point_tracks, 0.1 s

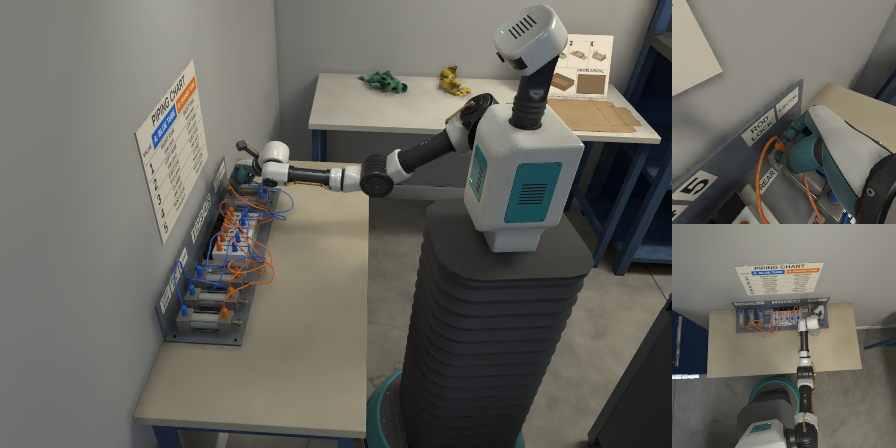R -338 -113 1647, -58 77 27, -34 -53 77, 1, tips 14 35 124, 16 58 126, 7 45 62, -10 43 56, -22 42 51. Base. Camera 1864, 2 -79 -61
0: (249.7, 157.7, 1.614)
1: (230.4, 189.3, 1.638)
2: (229.2, 186.1, 1.655)
3: (0.014, 0.035, 0.124)
4: (0.016, 0.058, 0.126)
5: (0.007, 0.045, 0.062)
6: (-0.010, 0.043, 0.056)
7: (-0.022, 0.042, 0.051)
base: (0.000, 0.000, 0.000)

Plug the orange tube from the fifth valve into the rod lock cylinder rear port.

0: (250.0, 158.4, 1.615)
1: (230.5, 189.8, 1.640)
2: (229.4, 186.8, 1.656)
3: (0.018, 0.058, 0.115)
4: (0.021, 0.035, 0.116)
5: (0.006, 0.045, 0.063)
7: (-0.021, 0.042, 0.051)
